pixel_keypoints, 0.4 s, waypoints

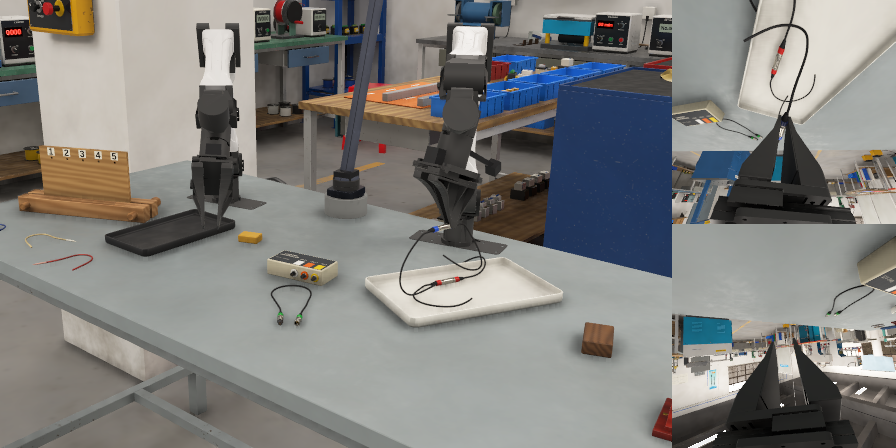R -231 -2 1482, 3 82 -57, 99 4 11, 24. L 204 -5 1407, -26 96 5, 59 20 -78, 9. Camera 564, 1 -95 -31

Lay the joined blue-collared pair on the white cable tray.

R358417481347507500367502491 L647451508634551512626547506
